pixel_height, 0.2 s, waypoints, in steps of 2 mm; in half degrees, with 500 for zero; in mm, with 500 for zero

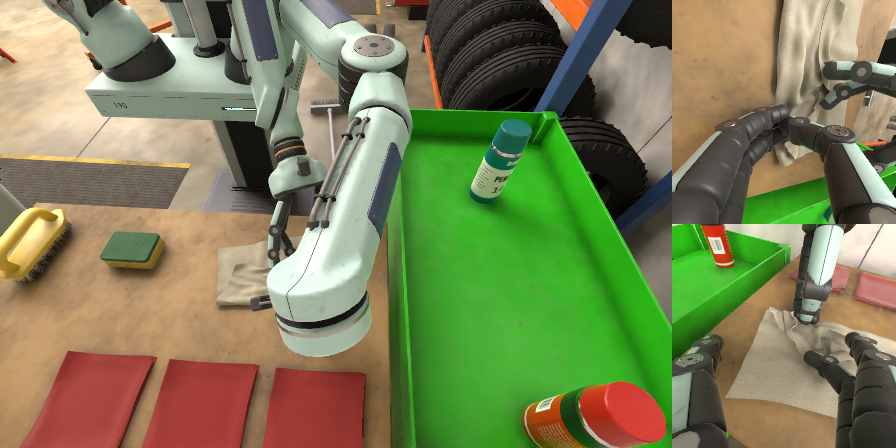R -40 515 330, 29 57 -77, -94 -1 -35, 134, tips 0 -92 176, 15 91 178, -15 39 178. L -47 526 241, -10 90 42, -19 -43 88, 0, tips 0 4 174, 15 -2 177, -15 -4 176. Camera 1345, -2 80 60, 100 2 0

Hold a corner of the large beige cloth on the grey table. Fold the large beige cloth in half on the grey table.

R318243414501500500501t500499500i500500500m500500500 L314294408499500500500t500478486i500519490m500517491
